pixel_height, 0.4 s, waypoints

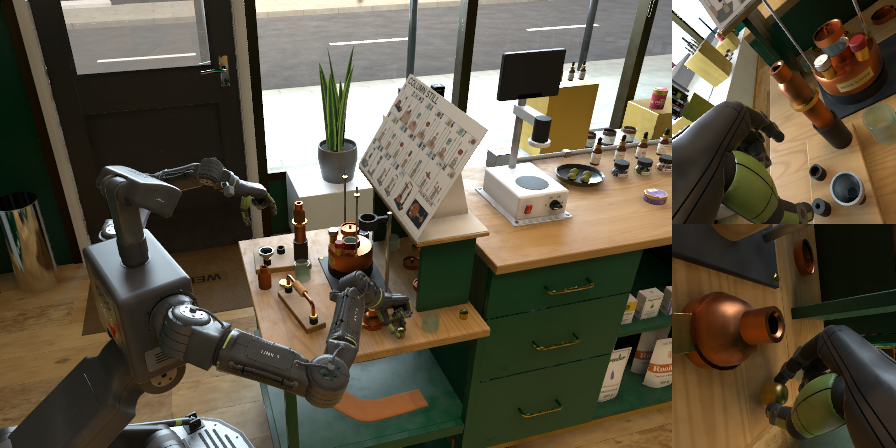R 168 1054 1238, 41 87 -28, 56 0 83, 9, tips 14 29 124, 18 61 126, 7 44 67, -9 40 59, -21 40 54. L -239 889 1580, 15 99 7, -89 17 -43, 48, tips 15 -4 124, 15 -90 126, 7 -44 74, -10 -40 66, -22 -40 59. Base. Camera 1074, 0 50 86, 100 1 0

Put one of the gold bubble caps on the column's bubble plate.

R395314054499494497491t504521494i502480492m500500497r500501498l500501498 L260216185500500500499t500501500i500500500m500500500r500500500l501500500
